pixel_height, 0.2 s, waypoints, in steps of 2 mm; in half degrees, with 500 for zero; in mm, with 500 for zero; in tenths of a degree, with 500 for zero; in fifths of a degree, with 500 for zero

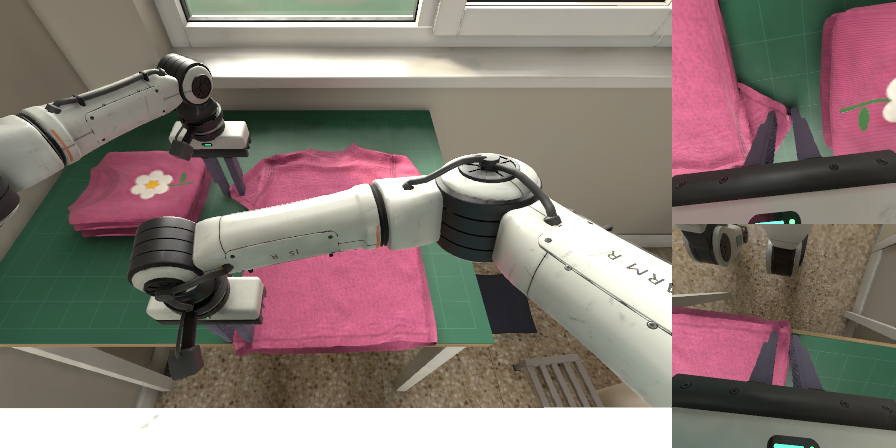R -159 521 147, 0 100 0, -100 0 0, 20. L -226 521 459, 1 100 4, -100 1 0, 23. Base. Head 0 55. Camera 1295, 0 82 57, 100 0 0

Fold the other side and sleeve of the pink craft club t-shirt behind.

R240332386500500500493 L233188386500500501492 B500500500
